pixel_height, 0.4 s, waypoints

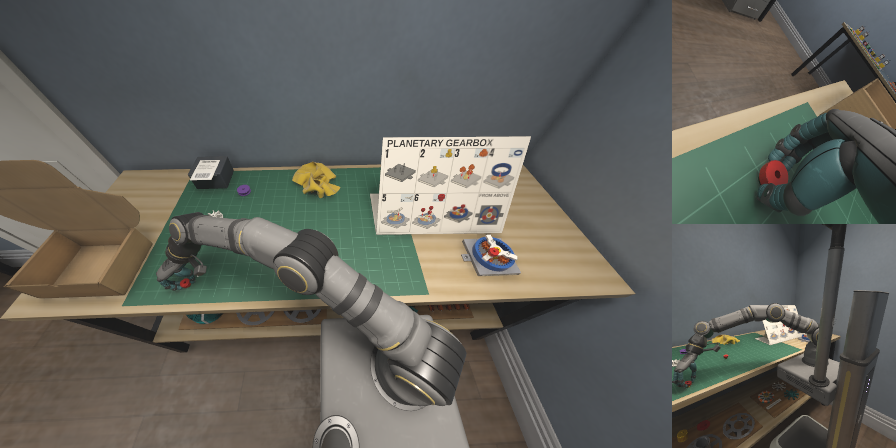R -421 595 251, 0 100 0, -93 0 -37, 21, tips 12 22 105, 20 54 105, 5 56 105. Base. Camera 615, 0 79 61, 100 0 0

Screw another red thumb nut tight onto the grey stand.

R188276052500502500484t500505499i500500500m500498499
